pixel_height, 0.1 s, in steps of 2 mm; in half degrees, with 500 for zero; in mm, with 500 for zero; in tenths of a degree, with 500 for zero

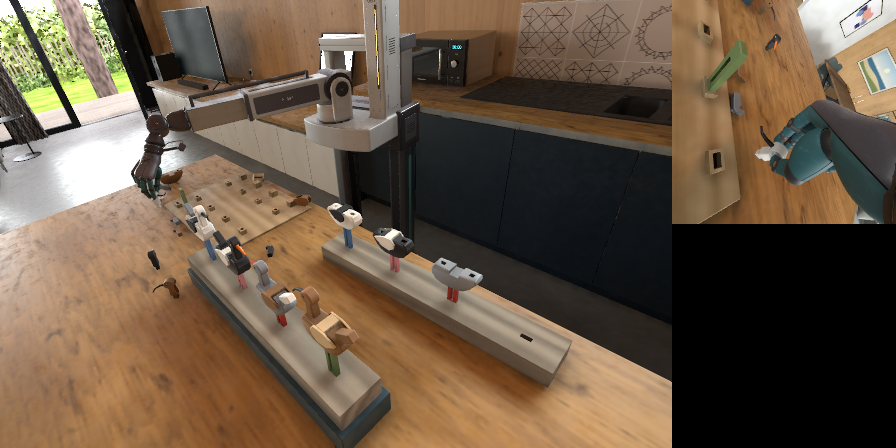R -698 534 1124, -26 97 3, -10 0 -100, 14, tips 15 31 122, 24 61 122, 7 59 123, -8 28 67, -17 30 59. Base. Camera 1541, -6 54 84, 99 11 0

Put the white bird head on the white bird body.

R153192504500500500486t500509497i499498500m499493497r500501498l500500501 B500500500
